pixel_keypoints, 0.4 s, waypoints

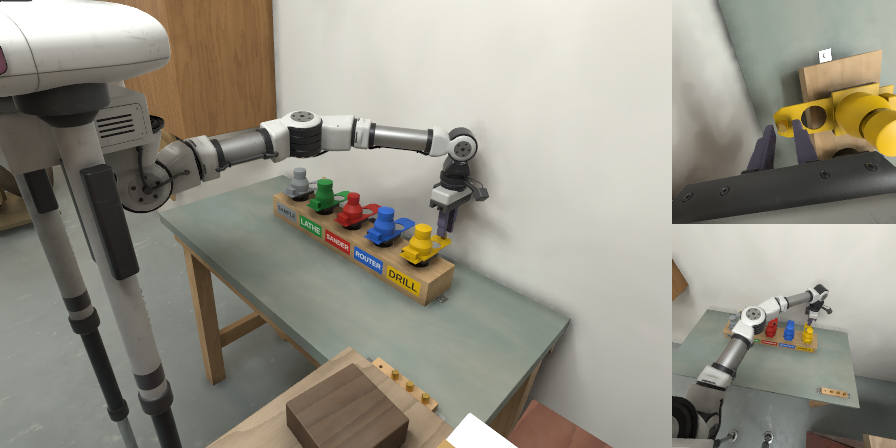R 278 14 1044, -3 87 49, -72 32 -61, 24. Base. Camera 640, 3 -87 -49

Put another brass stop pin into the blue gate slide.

R616414402613481411600492404 B500500500
